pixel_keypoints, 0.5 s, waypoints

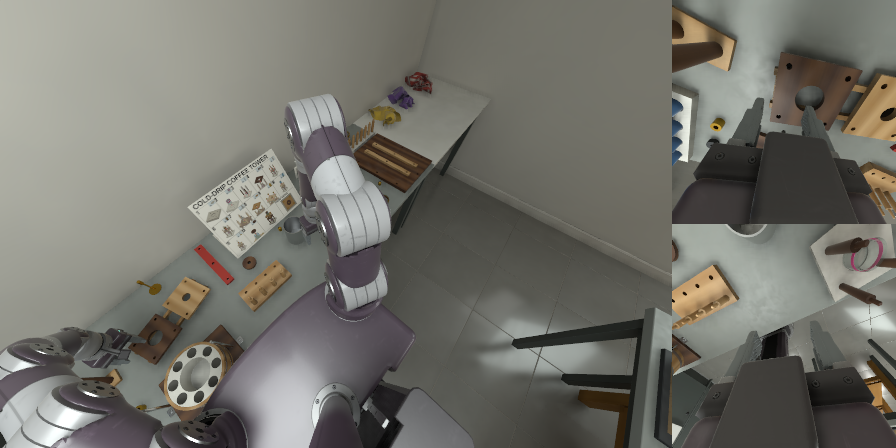R -65 39 826, -1 53 85, 83 -47 30, 70. L -680 421 769, 0 53 85, 39 -78 49, 55. Base. Head -48 58. Camera 962, 0 -53 -85

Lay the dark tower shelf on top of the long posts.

R479487500 L284684578319671567302704570 B500500500
